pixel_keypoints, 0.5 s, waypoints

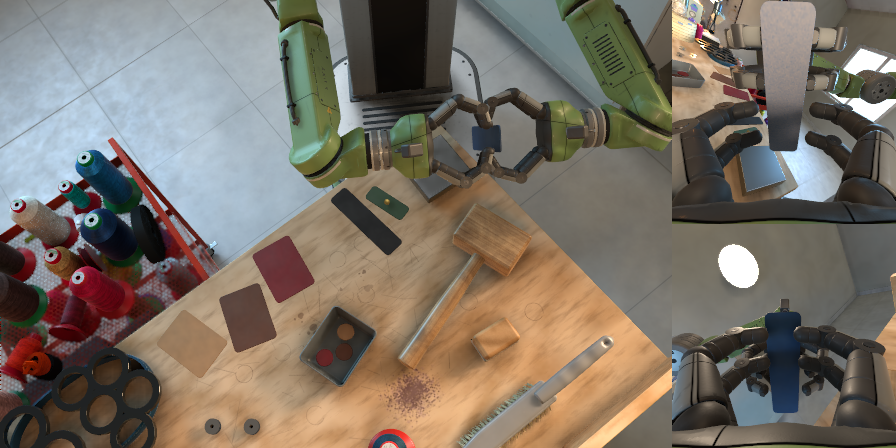R 228 -123 915, 99 -9 -8, 10 98 14, 24, tips 18 -22 129, 18 18 129, -18 23 130, -18 -24 131. L 223 -131 976, -99 9 8, -10 -98 -14, 50, tips 18 33 132, 18 -33 132, -18 -32 132, -18 32 132. Camera 1051, -11 -37 -92

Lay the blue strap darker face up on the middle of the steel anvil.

R569382497652359508650400508t500500500i500500499m500495498r500506497 L754349483t500500500i500500501m500500500r500500500
